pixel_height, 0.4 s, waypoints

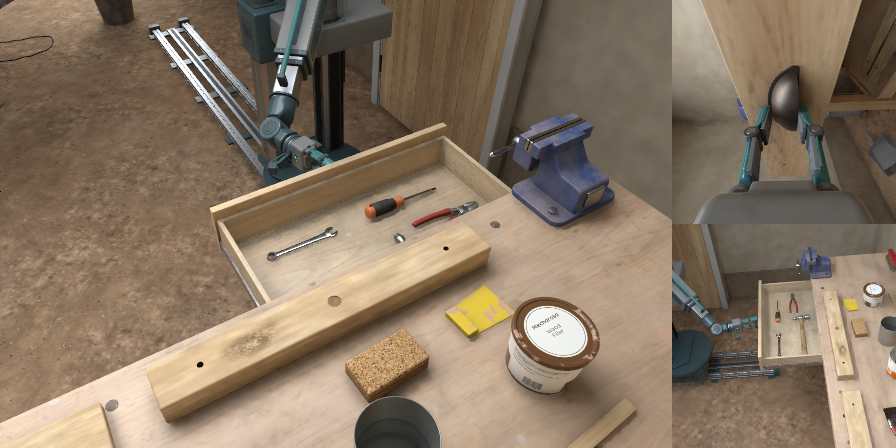R -17 831 1017, 66 0 -75, 0 100 0, 32. Camera 879, -1 70 71, 100 1 0

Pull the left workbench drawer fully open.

R330170051500499500520
